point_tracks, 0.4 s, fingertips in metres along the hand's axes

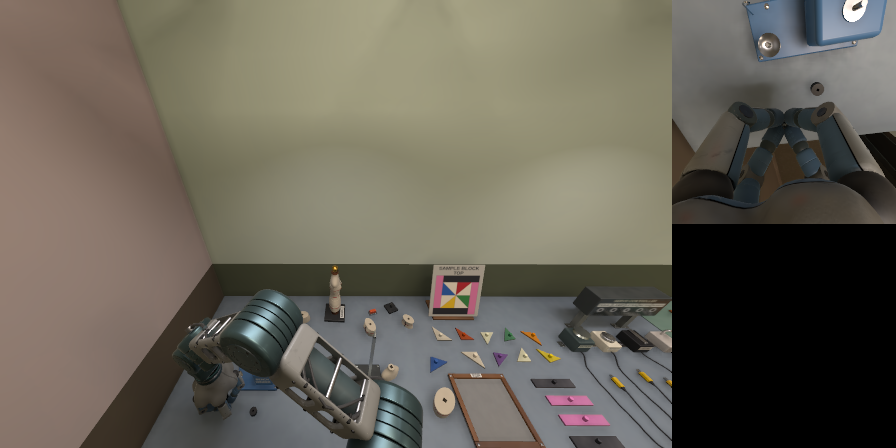R -319 513 647, 0 86 51, 59 41 -69, 7, tips 0 -13 157, 13 0 157, 0 13 157, -13 0 157. Base. Camera 868, 0 -86 -51
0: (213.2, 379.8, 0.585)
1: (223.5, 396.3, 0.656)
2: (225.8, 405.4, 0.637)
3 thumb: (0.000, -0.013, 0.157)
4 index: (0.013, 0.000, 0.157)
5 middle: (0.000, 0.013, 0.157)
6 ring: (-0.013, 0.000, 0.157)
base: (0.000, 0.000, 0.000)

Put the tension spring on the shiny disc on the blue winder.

0: (222.2, 344.9, 0.637)
1: (231.3, 364.7, 0.705)
2: (233.0, 370.2, 0.691)
3 thumb: (0.000, -0.010, 0.156)
4 index: (0.007, 0.000, 0.154)
5 middle: (0.000, 0.008, 0.154)
6 ring: (-0.007, 0.000, 0.155)
